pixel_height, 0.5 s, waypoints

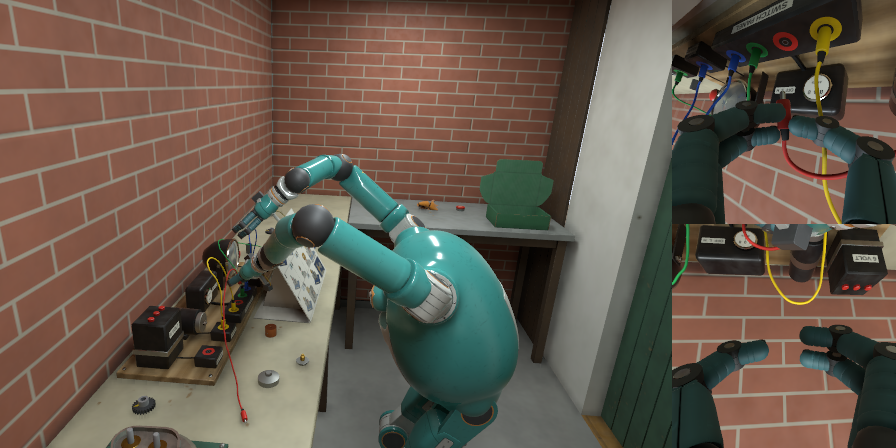R -275 424 1211, -74 67 -2, 4 1 -100, 26, tips 0 -22 130, 12 21 131, -12 21 131. L -285 602 1260, -55 61 57, -63 16 -76, 4, tips 0 13 130, 12 -7 130, -12 -10 131. Base. Camera 752, 1 31 95, 100 -4 0

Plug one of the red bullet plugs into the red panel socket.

R236230328500500500499t500500500i500500500m500501500 L235284113490520521496t500497498i500500500m500503498
